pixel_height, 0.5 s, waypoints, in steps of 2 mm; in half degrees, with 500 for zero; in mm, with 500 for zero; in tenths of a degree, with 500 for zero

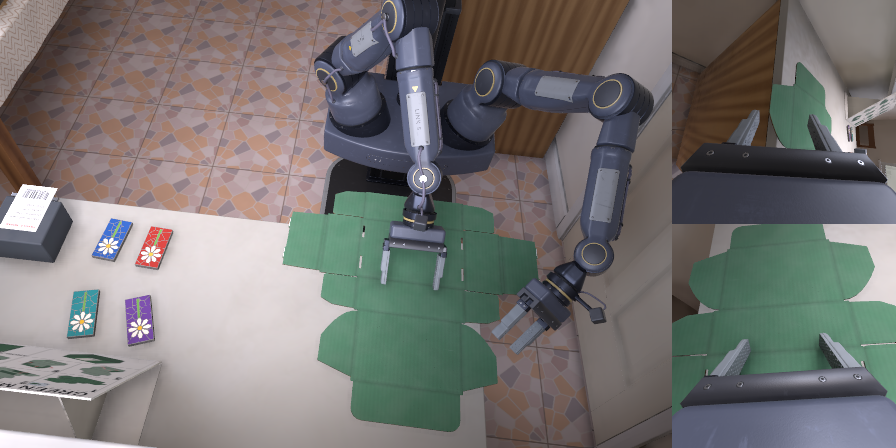R 211 1012 557, -7 73 -68, -100 0 10, 100. L 389 983 417, -65 54 -54, -66 -75 6, 70. Base. Camera 1790, 4 82 57, 100 -5 0

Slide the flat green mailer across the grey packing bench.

R412261395492500501510 L497348396499501499500 B500500500
